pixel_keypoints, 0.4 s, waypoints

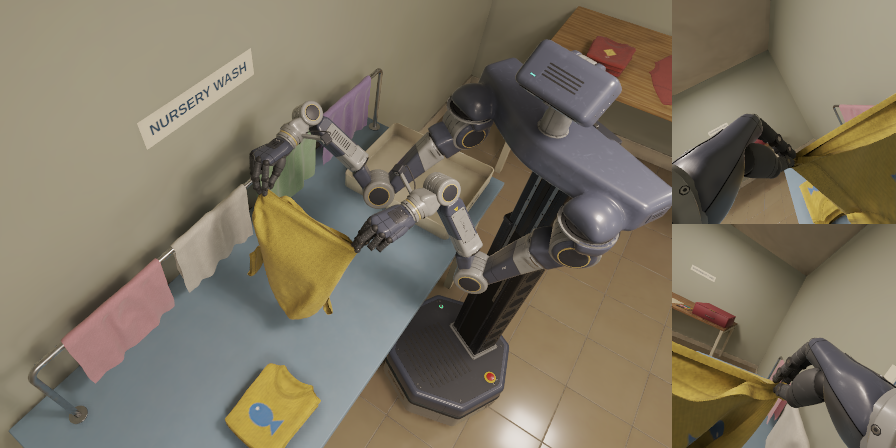R -186 -86 1244, -28 92 26, -55 7 -83, 0, tips 15 37 125, 23 48 125, 6 49 126, -10 43 56, -22 42 51. L 54 51 1145, -59 67 45, 55 -6 83, 0, tips 15 -40 125, 24 -48 125, 8 -51 126, -10 -43 56, -22 -42 51. Base. Camera 2218, 3 -61 -79

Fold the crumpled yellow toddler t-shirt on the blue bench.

R446370506437437505431437505t502520492i497491496m500490494r500500500l500500500 L560465507530517505525518506t502479491i497509496m497511494r500500500l500500500 B500500500
